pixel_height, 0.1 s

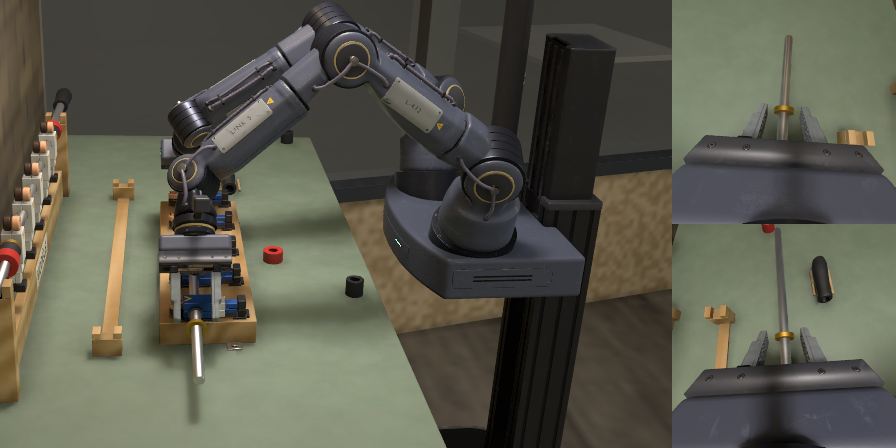R -263 697 1925, -11 71 70, 99 0 16, 46. L -169 704 1333, 11 71 -70, -99 0 -16, 46. Base. Camera 779, 2 38 93, 100 -6 0

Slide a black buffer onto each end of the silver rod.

R193159110493506499506 L196293109500500500506 B500500500
